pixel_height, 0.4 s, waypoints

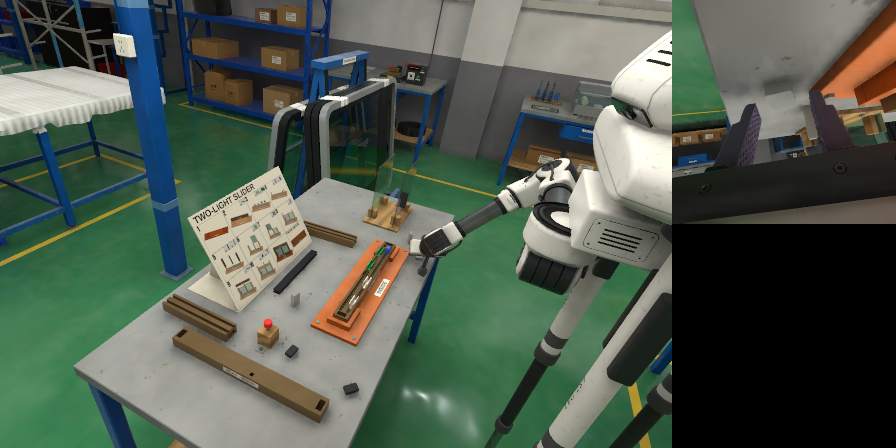R 368 776 1091, 4 71 70, -100 0 6, 47. Base. Camera 804, 5 53 85, 100 -9 0

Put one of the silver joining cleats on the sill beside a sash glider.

R418255016500500500460 B500500500
